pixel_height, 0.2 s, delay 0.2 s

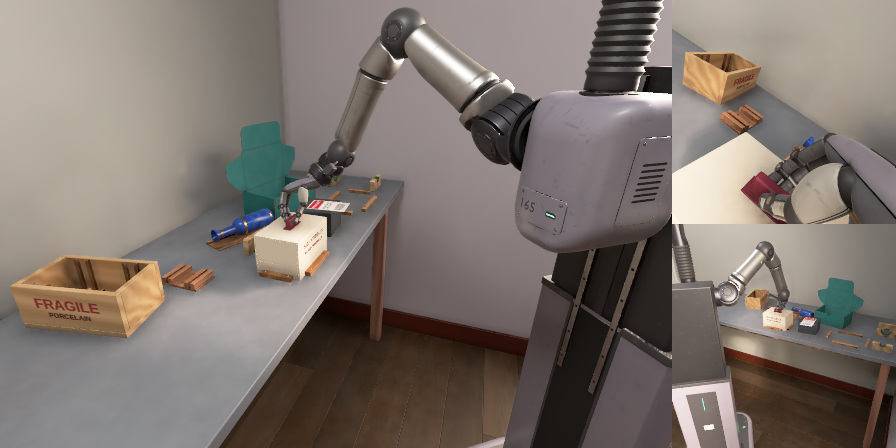R -112 350 863, -17 91 -38, -97 -8 24, 7, tips 13 27 105, 18 47 105, 3 47 105, -11 44 102. Base. Camera 468, 0 39 92, 100 0 0

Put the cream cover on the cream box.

R290218117500500499499t500499500i500500500m500501500r500501500
